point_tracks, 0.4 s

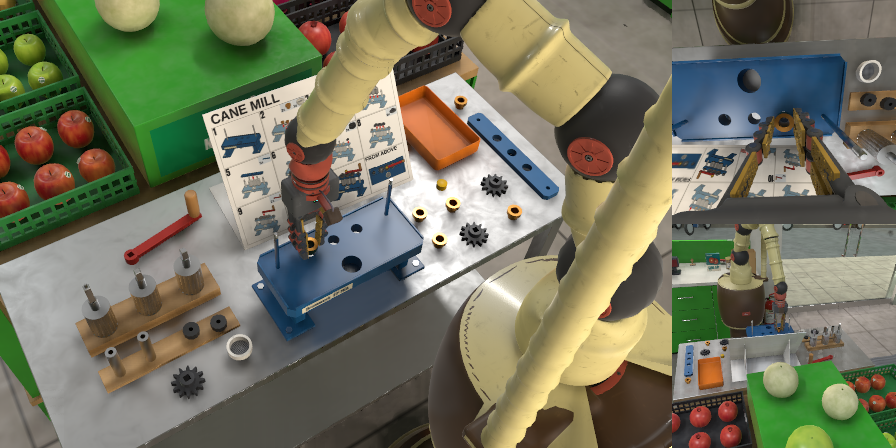R -49 31 1345, -3 60 80, -85 41 -34, 30. Base. Camera 1233, 3 -60 -80
0: (309.2, 199.5, 1.249)
1: (320.2, 233.9, 1.353)
2: (297.5, 244.9, 1.336)
base: (0.000, 0.000, 0.000)

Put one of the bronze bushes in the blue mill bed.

0: (309.3, 202.9, 1.256)
1: (313.6, 240.0, 1.355)
2: (304.3, 244.5, 1.348)
